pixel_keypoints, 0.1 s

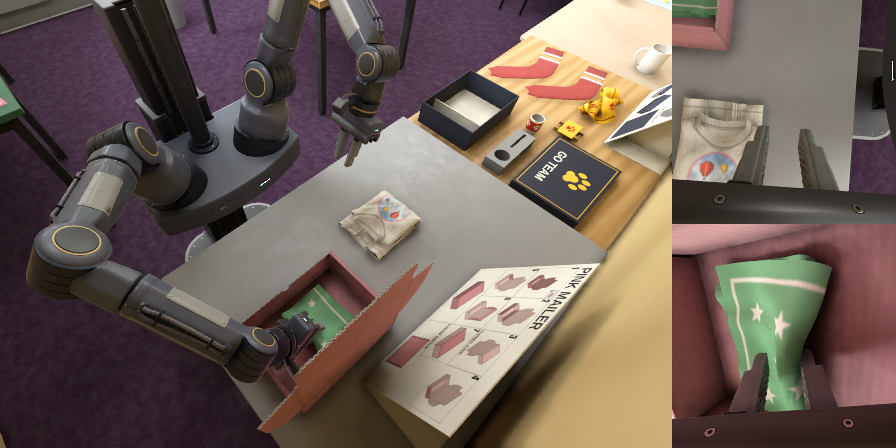R -49 244 797, 41 11 90, -60 78 18, 27. L 19 -160 850, -29 72 63, -68 -62 39, 26. Base. Camera 832, 2 -55 -83

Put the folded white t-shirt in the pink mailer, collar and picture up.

R449675500485647499471673501 L523331500500392500513407500
